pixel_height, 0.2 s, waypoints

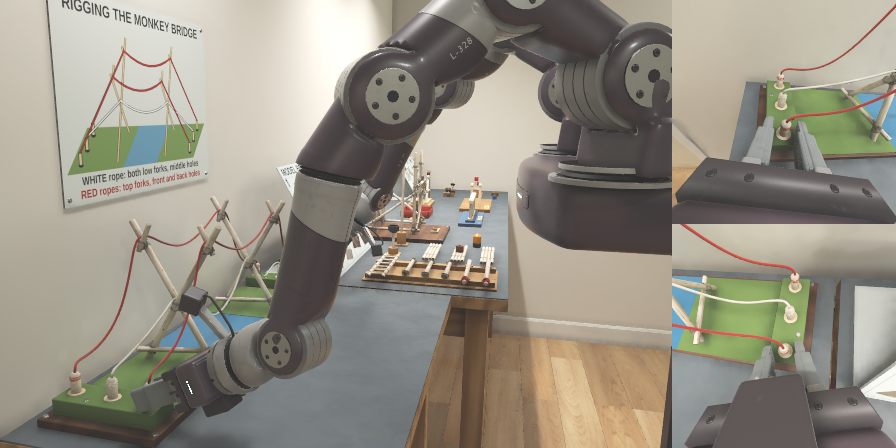R -60 341 1255, -64 77 -1, -3 0 100, 30. L -224 343 683, -81 45 38, 43 1 90, 30. Base. Camera 395, 0 19 98, 100 0 0

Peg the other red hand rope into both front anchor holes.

R307268056500500500500 L155392050499500499501 B500500500
